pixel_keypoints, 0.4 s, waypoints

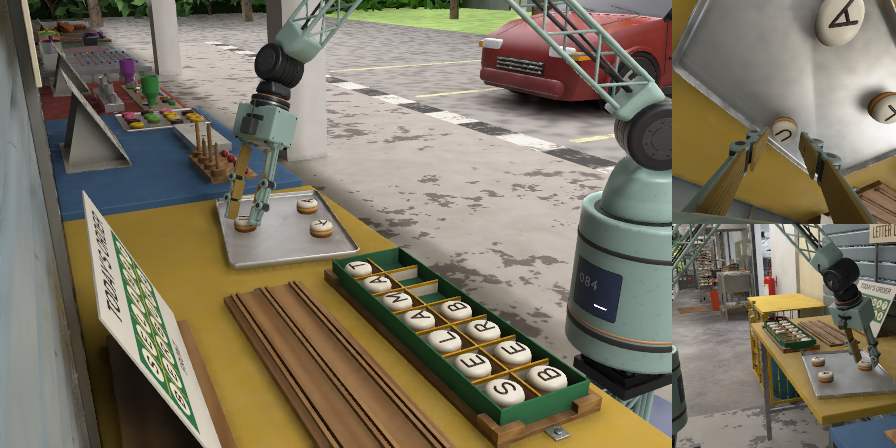R -208 -28 1437, -24 97 1, 80 20 -56, 61. Camera 532, -1 -93 -36

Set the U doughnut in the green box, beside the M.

R420404500398476498419484503
